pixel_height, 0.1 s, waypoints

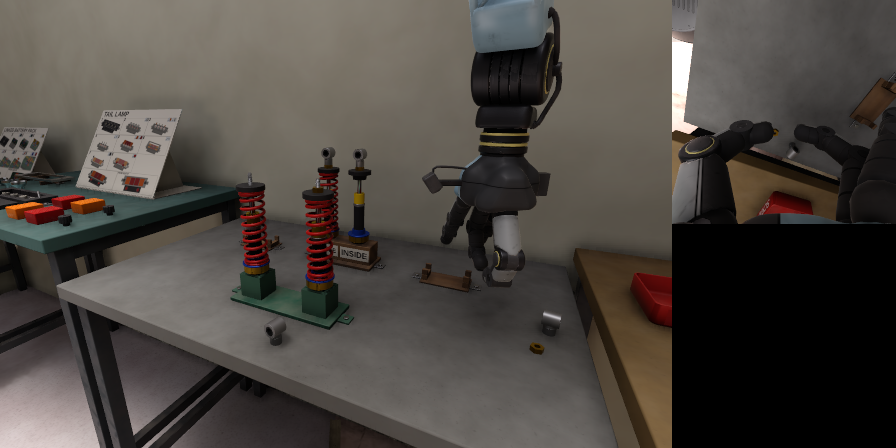R 222 226 470, 0 100 -1, 8 1 100, 24, tips 0 -25 158, 30 124 157, 0 23 160, -30 124 157. Camera 343, 0 30 95, 100 0 0

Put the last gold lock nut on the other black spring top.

R512292091501450500500t500500500i500500500m500500500r500500500
